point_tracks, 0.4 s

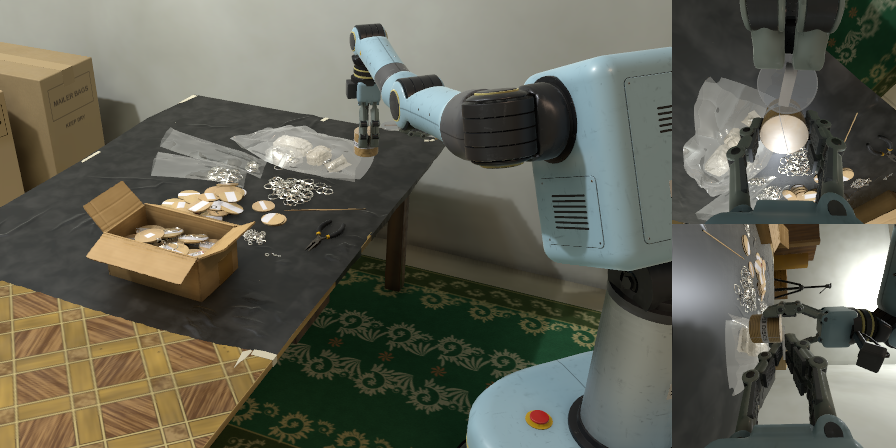R 151 -227 1839, -99 11 -9, -5 -87 -49, 3. L 70 -198 1844, 0 87 49, 12 49 -86, 53. Camera 1269, 1 -87 -50
0: (451.9, 119.2, 1.850)
1: (400.9, 128.8, 1.844)
2: (400.8, 119.4, 1.833)
10: (366.5, 87.5, 1.785)
11: (367.7, 143.6, 1.813)
12: (362.9, 131.0, 1.876)

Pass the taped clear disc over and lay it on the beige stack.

0: (449.2, 120.3, 1.850)
1: (398.2, 129.2, 1.844)
2: (398.1, 121.1, 1.834)
10: (366.6, 87.1, 1.784)
11: (367.7, 142.9, 1.813)
12: (363.1, 130.9, 1.874)
